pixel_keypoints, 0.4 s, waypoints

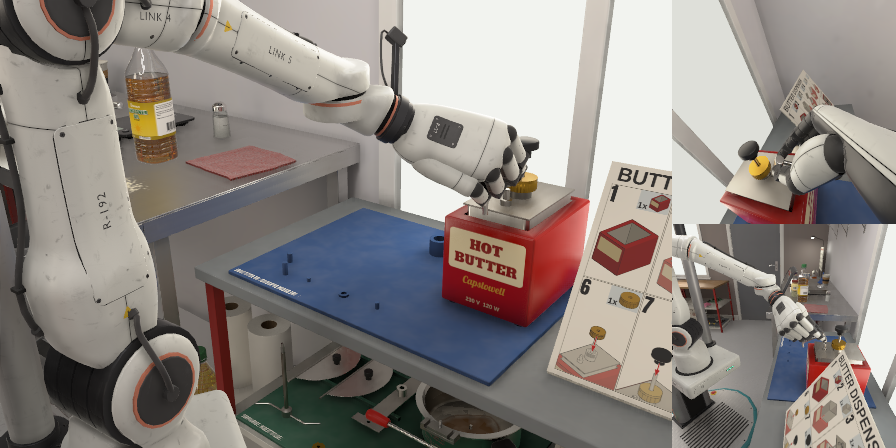R 244 -76 982, 53 34 78, 76 22 -61, 2, tips 22 49 176, 23 82 178, 9 64 89, -14 61 79, -31 59 72. Base. Camera 552, -3 -92 -39

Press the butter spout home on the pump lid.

R634376503658428501669431504t504532487i505468486m500499500r500500500l501500500 B500500500
